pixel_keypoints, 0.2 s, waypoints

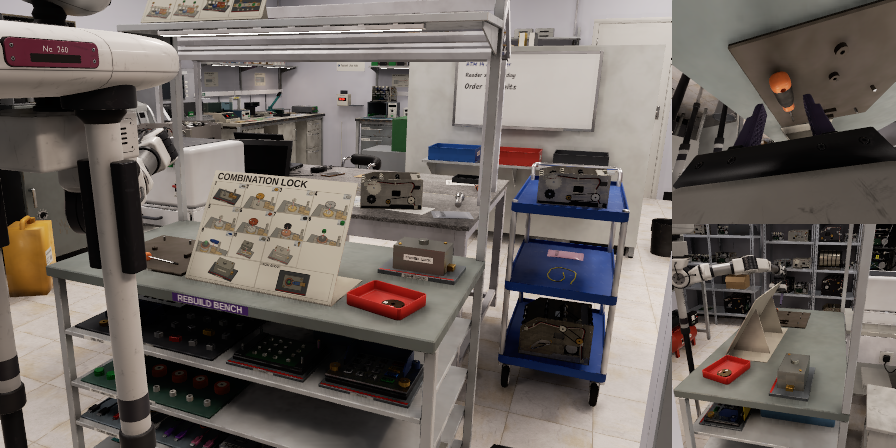R -610 27 1621, 45 89 2, 41 -23 88, 52. Base. Camera 514, 1 -97 -25

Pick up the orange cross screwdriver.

R270466501280527500299517500 B500500500
